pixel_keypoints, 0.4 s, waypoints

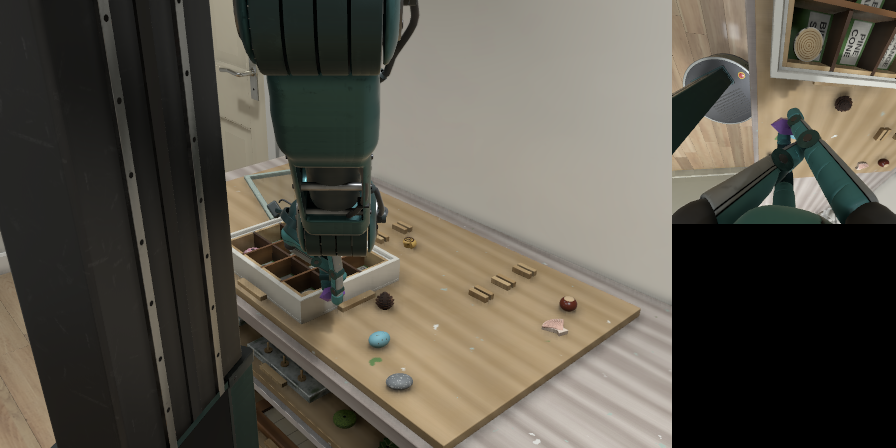R -21 102 1103, 14 87 48, 95 -25 16, 33, tips 0 33 137, 12 7 161, -24 14 163. Base. Camera 694, -1 -90 -45

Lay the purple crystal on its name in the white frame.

R475489497475589498498580496t500500500i502502500m504498499 B500500500
